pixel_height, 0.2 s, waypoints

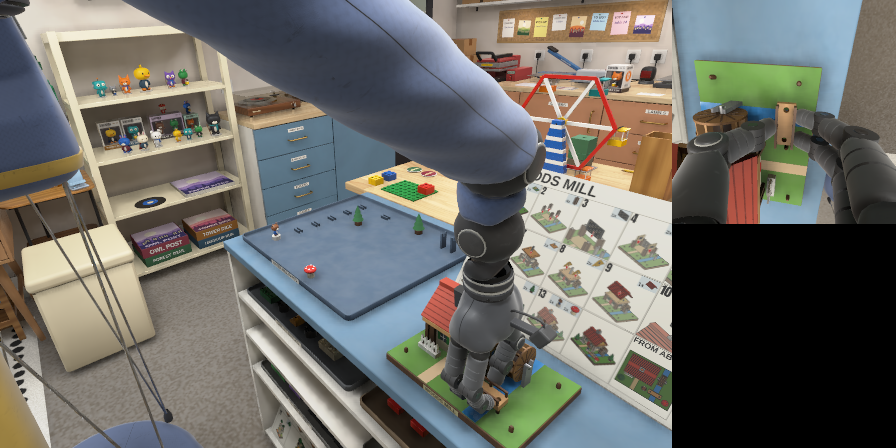R 189 487 459, 10 99 7, -80 13 -58, 19, tips 0 -20 176, 15 21 178, -15 21 178. Camera 544, -3 43 90, 100 7 0

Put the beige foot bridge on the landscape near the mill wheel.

R486384052500500500485t500510497i500493497m500492498
